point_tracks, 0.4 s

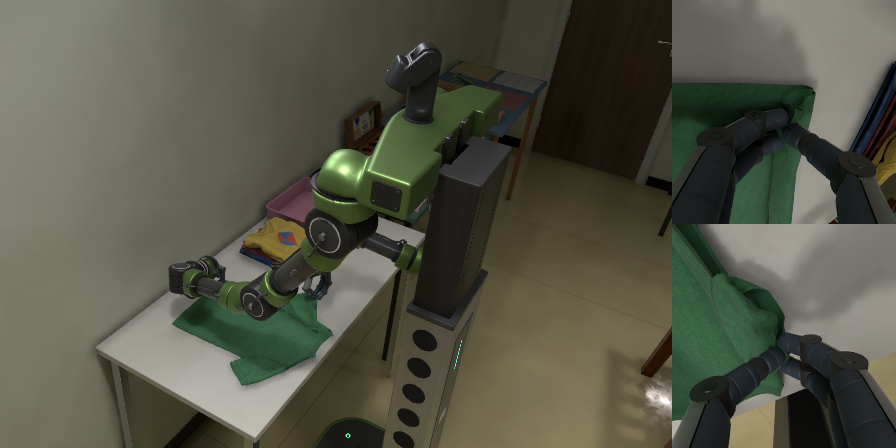R -60 216 1916, -6 83 56, 79 -31 54, 0, tips 0 -7 145, 12 4 147, -12 3 147. L -372 196 2003, 21 45 87, 36 -86 36, 0, tips 0 7 146, 12 -5 147, -12 -7 147. Base. Camera 1328, 8 -83 -55
0: (317.4, 262.2, 1.848)
1: (313.0, 294.0, 1.910)
2: (318.1, 291.6, 1.921)
3: (0.000, -0.007, 0.145)
4: (0.012, 0.004, 0.147)
5: (-0.012, 0.003, 0.147)
10: (205.3, 269.3, 1.899)
11: (221.3, 280.8, 2.007)
12: (218.7, 286.4, 1.999)
13: (0.000, 0.007, 0.146)
14: (0.012, -0.005, 0.147)
15: (-0.012, -0.007, 0.147)
base: (0.000, 0.000, 0.000)

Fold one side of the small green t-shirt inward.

0: (311.6, 269.6, 1.818)
1: (308.2, 300.4, 1.886)
2: (313.6, 297.7, 1.896)
3: (0.000, 0.016, 0.131)
4: (0.012, -0.015, 0.136)
5: (-0.012, -0.016, 0.136)
10: (205.3, 269.4, 1.899)
11: (221.3, 280.9, 2.006)
12: (218.6, 286.4, 1.999)
13: (0.000, -0.017, 0.132)
14: (0.012, 0.012, 0.137)
15: (-0.012, 0.013, 0.137)
